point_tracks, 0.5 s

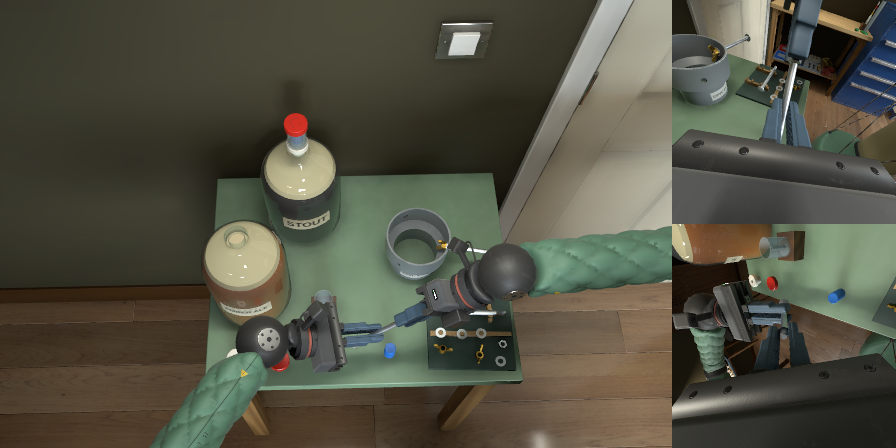R 120 165 1153, -69 44 58, 68 13 72, 13. L 69 195 1193, 92 -1 39, 19 88 -43, 8. Base. Camera 1297, 0 -44 -90
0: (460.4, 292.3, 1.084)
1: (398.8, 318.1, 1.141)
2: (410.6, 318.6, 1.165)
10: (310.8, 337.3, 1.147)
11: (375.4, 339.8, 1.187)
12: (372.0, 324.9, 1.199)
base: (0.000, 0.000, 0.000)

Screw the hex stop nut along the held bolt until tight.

0: (460.3, 292.4, 1.084)
1: (401.4, 313.2, 1.154)
2: (407.5, 323.3, 1.153)
10: (310.8, 337.2, 1.147)
11: (374.9, 337.5, 1.189)
12: (372.5, 326.8, 1.198)
